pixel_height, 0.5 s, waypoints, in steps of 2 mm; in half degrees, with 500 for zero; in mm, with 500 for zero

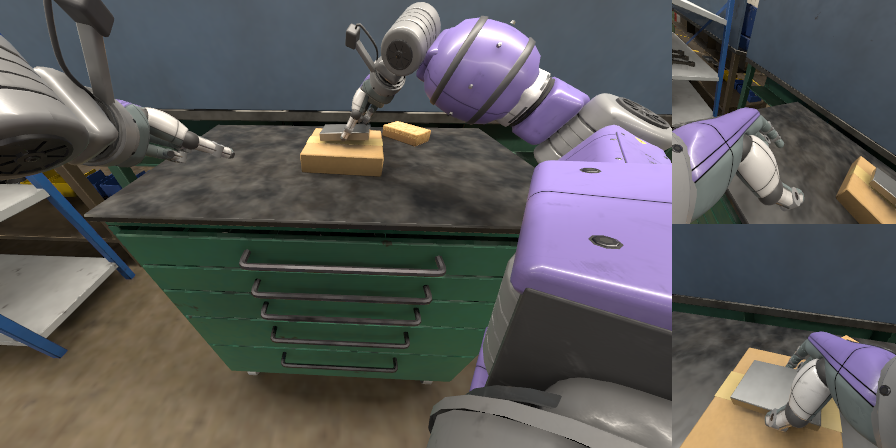R 28 170 559, -46 88 8, 18 0 98, 42, tips 15 9 125, 13 86 125, 6 45 64, -10 42 56. L -197 130 343, 48 57 67, 82 -2 -58, 44, tips 15 -6 124, 15 -87 125, 6 -44 74, -10 -40 66. Camera 1223, 0 64 77, 100 0 0

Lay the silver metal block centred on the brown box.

R347133522500500501485t503533494i504467494m500500500r500501500 L208145547500500500499t500500500i500500500m500500500r500500499
